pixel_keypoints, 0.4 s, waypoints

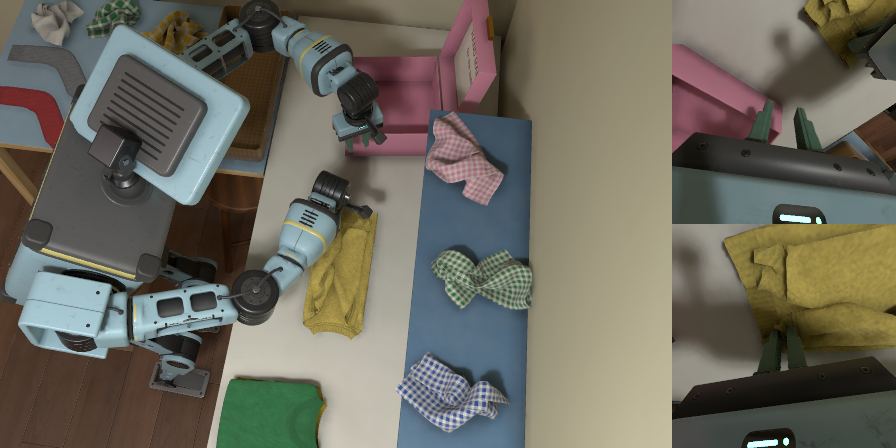R -8 -11 1781, 2 32 95, -10 94 -31, 10. L 53 -197 1740, 2 44 90, -93 34 -14, 30. Base. Camera 2399, -1 -44 -90

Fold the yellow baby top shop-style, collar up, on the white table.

R495467502497476503495502502 B500500500
